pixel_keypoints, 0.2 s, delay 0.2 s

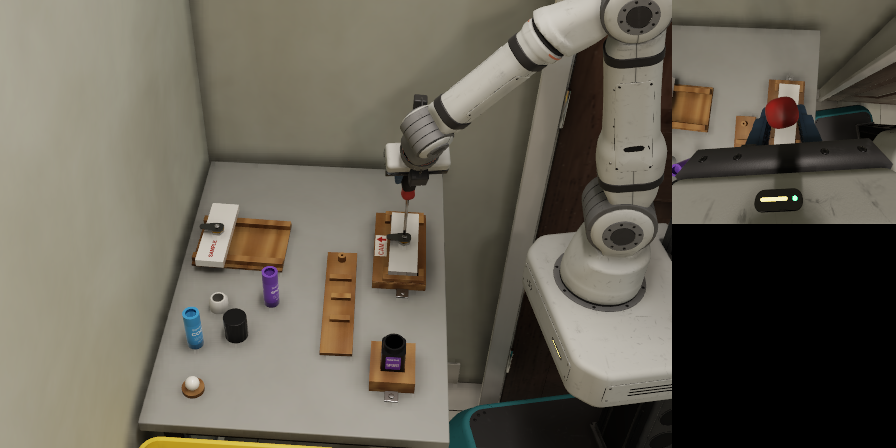R 138 -89 1631, -4 27 96, 100 -5 6, 33. Camera 1262, 0 -73 -68

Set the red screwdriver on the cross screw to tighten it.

R581398503566432503577431502
